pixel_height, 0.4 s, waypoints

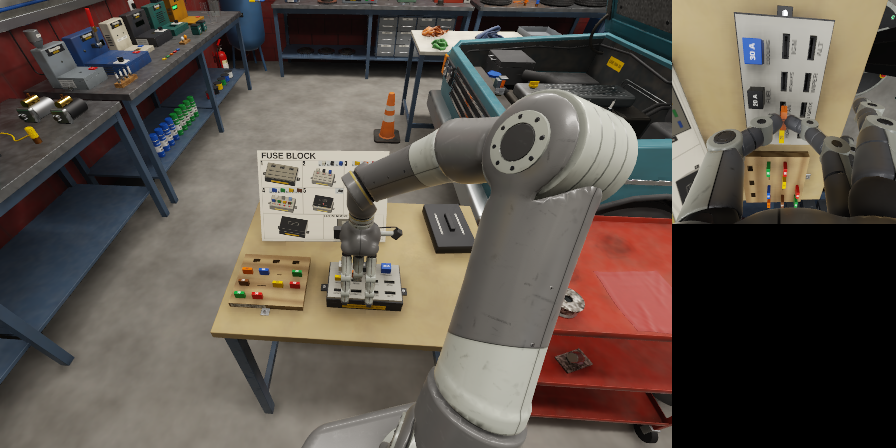R 59 689 529, -1 100 -4, -6 -4 -100, 2, tips 0 -14 175, 30 98 175, 0 11 178, -30 95 176. Camera 791, 0 70 72, 100 0 0

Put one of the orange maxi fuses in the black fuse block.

R356269101500500500498t500521490i500500500m500468481r500500500
